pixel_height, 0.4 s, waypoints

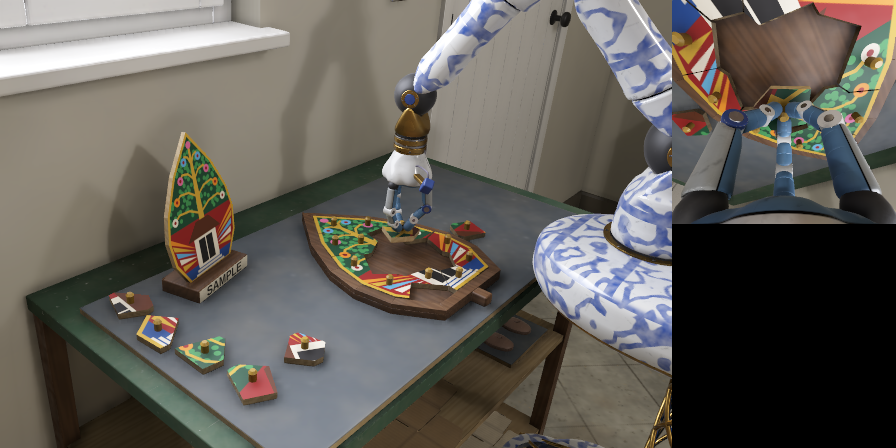R 159 564 1129, 1 100 -1, -97 1 23, 7, tips 0 -11 147, 9 5 147, -11 7 147. Base. Camera 653, 3 45 89, 100 -6 0

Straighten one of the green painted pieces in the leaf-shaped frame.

R397221093501531500493t500508496i490494494m512493493 B500500500
